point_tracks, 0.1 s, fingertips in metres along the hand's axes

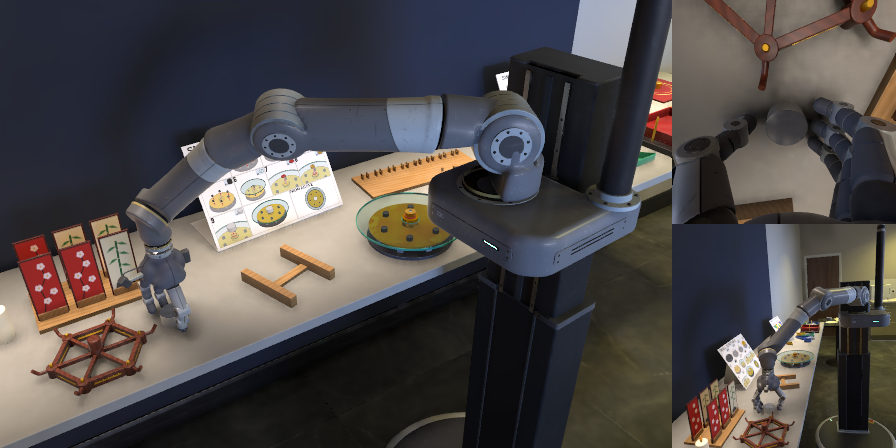R -386 205 1490, 1 83 56, -61 -43 66, 74, tips 0 -50 176, 30 47 178, 0 47 178, -30 48 178. Base. Camera 972, -4 -85 -53
0: (162.7, 270.0, 1.424)
1: (180.0, 320.9, 1.459)
2: (162.3, 300.0, 1.521)
3 thumb: (0.000, -0.050, 0.176)
4 index: (0.030, 0.047, 0.178)
5 middle: (0.000, 0.047, 0.178)
6 ring: (-0.030, 0.048, 0.178)
base: (0.000, 0.000, 0.000)

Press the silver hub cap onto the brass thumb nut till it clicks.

0: (162.8, 269.9, 1.424)
1: (178.4, 319.0, 1.465)
2: (163.8, 301.7, 1.516)
3 thumb: (0.000, -0.040, 0.176)
4 index: (0.030, 0.037, 0.178)
5 middle: (0.000, 0.037, 0.178)
6 ring: (-0.030, 0.038, 0.178)
